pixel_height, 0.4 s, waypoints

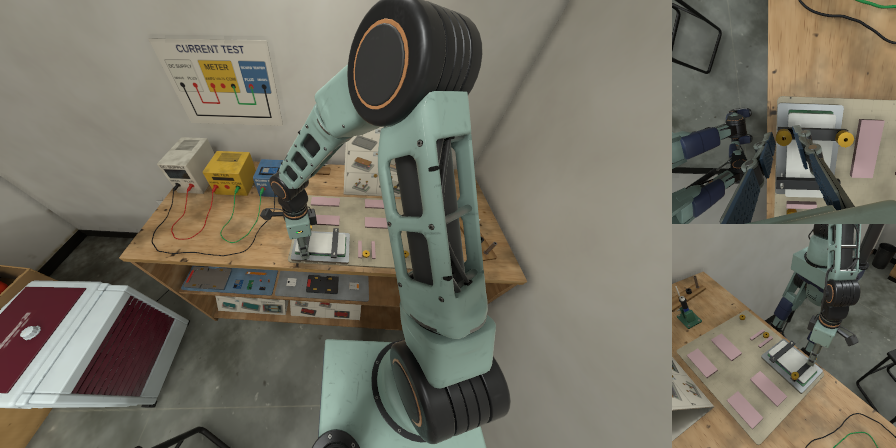R -105 617 396, 0 100 1, -23 0 97, 33. Base. Camera 691, 0 78 63, 100 0 0

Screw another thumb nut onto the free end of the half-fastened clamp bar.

R303247073500514500486
